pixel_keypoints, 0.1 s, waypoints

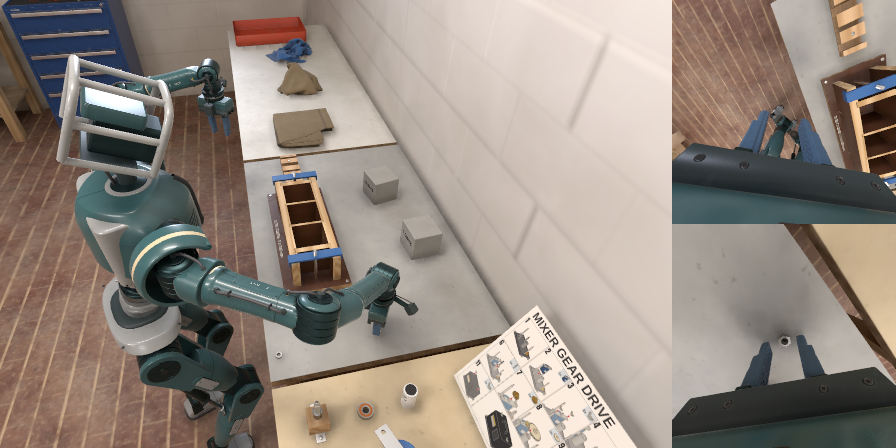R 120 286 1221, -1 73 68, -29 65 -70, 35. L -395 -322 1482, -1 72 69, 92 28 -28, 42. Base. Camera 1065, 1 -74 -68

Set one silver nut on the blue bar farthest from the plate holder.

R544615507543641507539665507 L378311500393362500377356500 B500500500
